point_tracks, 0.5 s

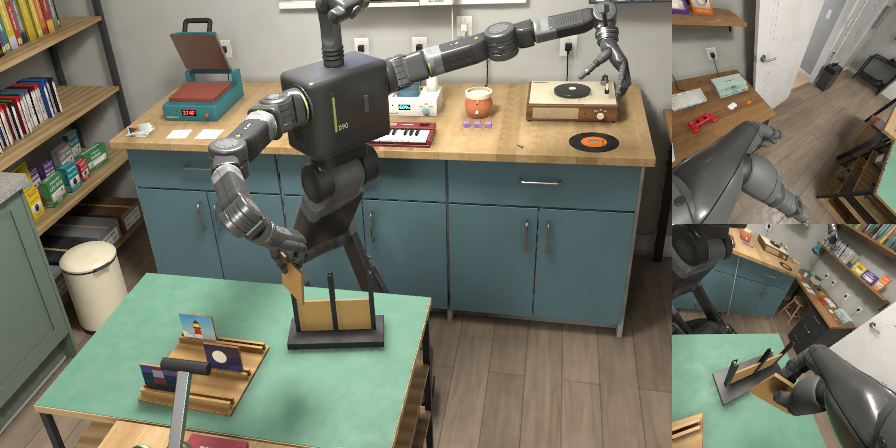R -111 101 1684, 4 81 58, 85 -33 41, 2, tips 15 38 125, 24 55 126, 7 55 125, -10 42 56, -22 42 51. L 760 -403 2074, -55 84 1, -74 -49 46, 96, tips 15 12 123, 21 -106 124, 4 -106 125, -13 -107 122, -28 -104 102. Base. Camera 1215, -9 -86 -50
0: (283.4, 224.6, 1.614)
1: (283.2, 267.9, 1.679)
2: (291.4, 264.6, 1.688)
3: (0.015, 0.038, 0.125)
4: (0.024, 0.055, 0.126)
5: (0.007, 0.055, 0.125)
6: (-0.010, 0.042, 0.056)
7: (-0.022, 0.042, 0.051)
10: (622.4, 47.7, 2.073)
11: (581.3, 74.8, 2.101)
12: (618.0, 90.8, 2.047)
13: (0.015, 0.012, 0.123)
14: (0.021, -0.106, 0.124)
15: (0.004, -0.106, 0.125)
16: (-0.013, -0.107, 0.122)
17: (-0.028, -0.104, 0.102)
base: (0.000, 0.000, 0.000)

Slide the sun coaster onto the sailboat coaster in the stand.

0: (303.6, 213.1, 1.634)
1: (302.9, 257.1, 1.697)
2: (308.1, 252.9, 1.710)
3: (0.016, 0.048, 0.122)
4: (0.023, 0.050, 0.124)
5: (0.006, 0.051, 0.123)
6: (-0.011, 0.042, 0.056)
10: (622.3, 47.6, 2.073)
11: (581.3, 74.8, 2.101)
12: (618.1, 90.8, 2.047)
